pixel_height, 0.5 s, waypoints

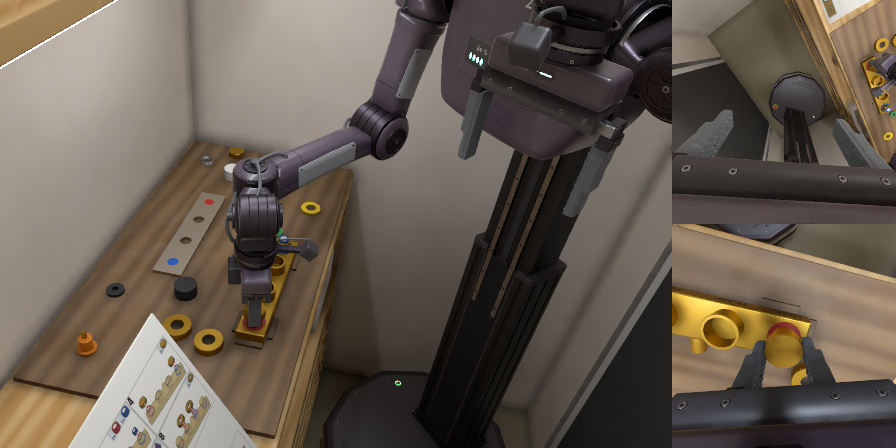R -62 741 697, 0 100 0, 15 0 -99, 38. L 211 277 469, 0 100 0, -70 0 71, 110. Base. Camera 809, 7 61 79, 99 -11 0

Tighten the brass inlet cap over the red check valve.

R253309069500630500489 L517171532500500500500 B500500500
